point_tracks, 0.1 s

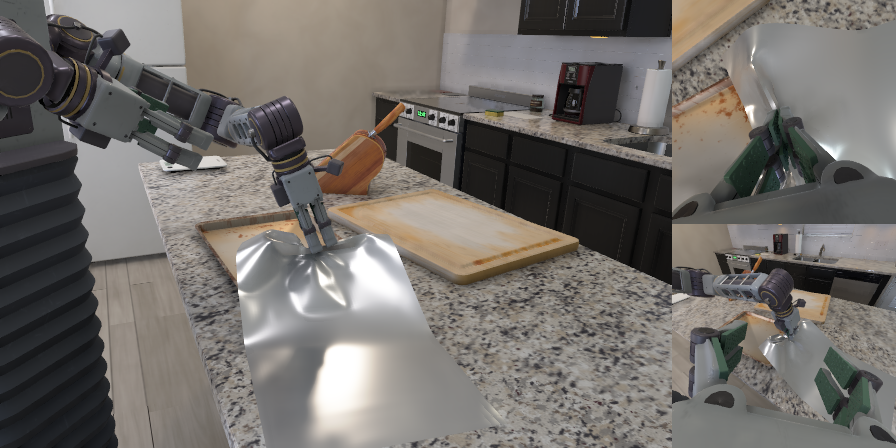R -215 -121 746, 50 18 84, 70 48 -52, 96. L -27 29 1025, 32 86 39, 26 31 -91, 2. Camera 476, 1 -94 -33
0: (98.4, 100.5, 0.645)
1: (152.8, 116.9, 0.777)
2: (200.1, 151.2, 0.716)
10: (297.4, 180.6, 0.978)
11: (321.6, 240.5, 1.015)
12: (318.8, 236.6, 1.035)

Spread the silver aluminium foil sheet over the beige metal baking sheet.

0: (120.1, 119.3, 0.686)
1: (172.1, 135.9, 0.815)
2: (211.8, 169.0, 0.755)
10: (298.8, 172.6, 1.027)
11: (321.2, 230.3, 1.063)
12: (319.0, 226.6, 1.083)
